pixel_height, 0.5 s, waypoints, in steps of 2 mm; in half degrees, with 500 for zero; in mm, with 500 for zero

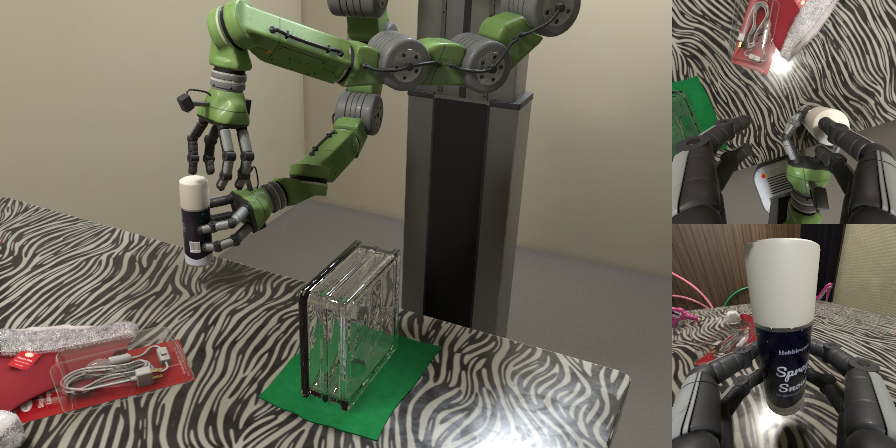R -260 599 1236, -80 18 -57, -58 0 81, 45, tips 19 -30 146, 18 31 146, -18 31 146, -18 -30 146. L -212 468 1194, -18 97 -16, -65 0 76, 75, tips 18 46 147, 18 -45 147, -18 -46 147, -18 46 147. Camera 1471, 0 43 90, 100 1 0

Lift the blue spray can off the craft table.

R204232436500499500485t500533486i500453477m500453477r500546477 L197165502499507502501t500501500i500500500m500500500r500500500
